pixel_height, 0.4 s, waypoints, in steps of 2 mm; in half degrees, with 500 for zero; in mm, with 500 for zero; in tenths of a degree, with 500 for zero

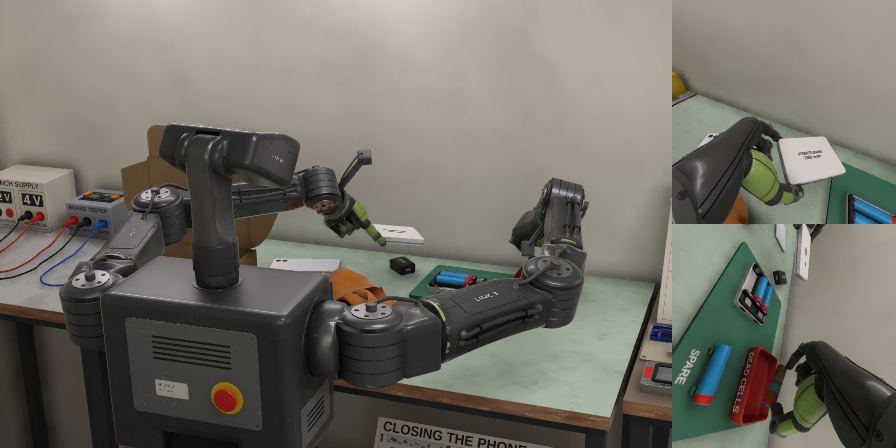R 376 739 1892, 41 82 40, -67 -2 74, 36, tips 15 12 113, 15 81 113, 6 45 62, -10 43 56, -22 42 51. L 50 707 1977, 61 77 19, 30 0 -95, 46, tips 15 -5 124, 15 -88 125, 6 -45 63, -10 -43 56, -22 -42 51. Base. Camera 1607, -1 33 94, 100 3 0

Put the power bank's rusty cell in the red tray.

R543260431500500500484t501513497i502487497m500500500r500500500l500500500 L372232450500500500485t501472497i502525498m500500500r500500500l500500500 B500500500
